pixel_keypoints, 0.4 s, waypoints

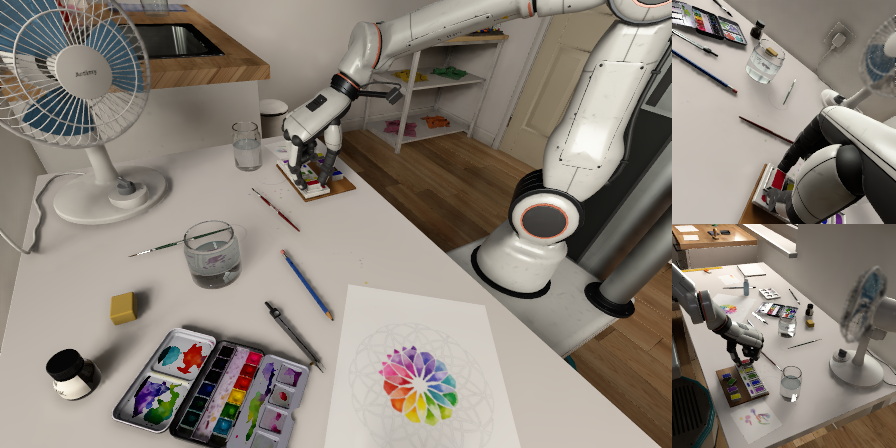R -54 -99 745, -6 78 63, -87 26 -41, 12, tips 22 43 176, 22 89 178, 10 64 89, -15 61 79, -31 60 72. Base. Camera 436, 7 -77 -63

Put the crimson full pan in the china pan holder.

R477357500483431502468436498t500498500i500501500m500499500r500501500l501499501 B500500501
